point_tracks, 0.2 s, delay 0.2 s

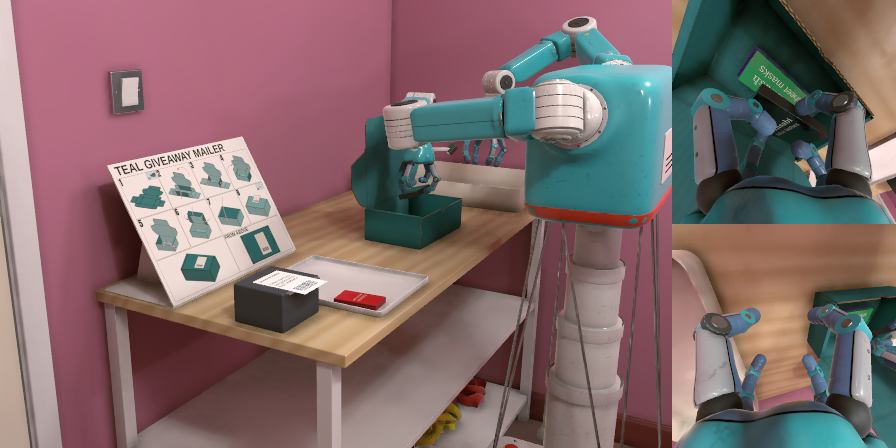R 401 -175 2004, -19 98 7, -96 -17 -24, 70, tips 0 -41 123, 41 0 123, 0 42 123, -41 0 123. L 206 -84 1855, 0 97 26, 81 16 -56, 45, tips 0 24 114, 19 0 91, 0 -34 126, -20 0 91. Base. Camera 535, 0 -96 -27
0: (490.1, 115.9, 1.995)
1: (495.8, 162.3, 2.014)
2: (466.1, 156.0, 1.993)
3: (0.000, -0.041, 0.123)
4: (0.041, 0.000, 0.123)
5: (0.000, 0.042, 0.123)
6: (-0.041, 0.000, 0.123)
10: (417.9, 143.1, 1.824)
11: (427.6, 191.7, 1.837)
12: (405.2, 188.4, 1.873)
13: (0.000, 0.024, 0.114)
14: (0.019, 0.000, 0.091)
15: (0.000, -0.034, 0.126)
16: (-0.020, 0.000, 0.091)
base: (0.000, 0.000, 0.000)

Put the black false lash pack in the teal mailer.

0: (490.1, 115.9, 1.995)
1: (495.9, 162.3, 2.014)
2: (466.0, 156.0, 1.993)
4: (0.042, 0.000, 0.123)
10: (419.9, 142.1, 1.837)
11: (426.8, 190.0, 1.855)
12: (409.2, 187.5, 1.882)
13: (0.000, 0.021, 0.113)
14: (0.020, 0.000, 0.091)
15: (0.000, -0.028, 0.125)
